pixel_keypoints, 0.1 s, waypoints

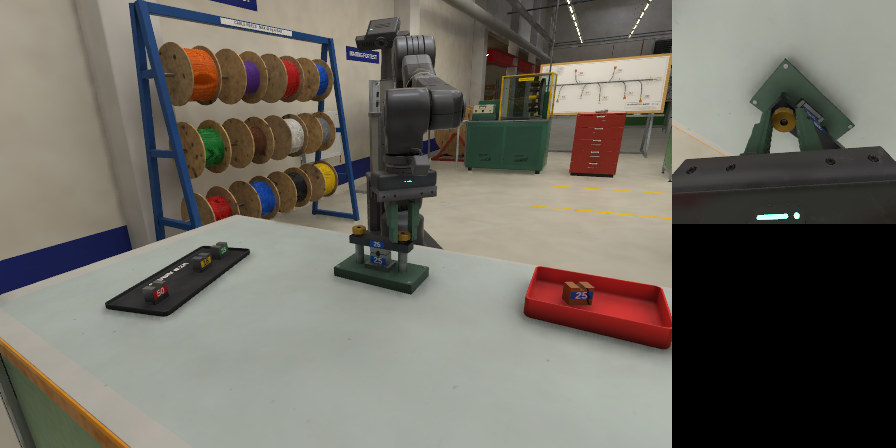R 127 20 707, 5 95 30, -97 11 -20, 27. Base. Camera 1257, -5 -95 -30

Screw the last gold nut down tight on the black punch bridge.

R566419499580511499551515499 B500500500
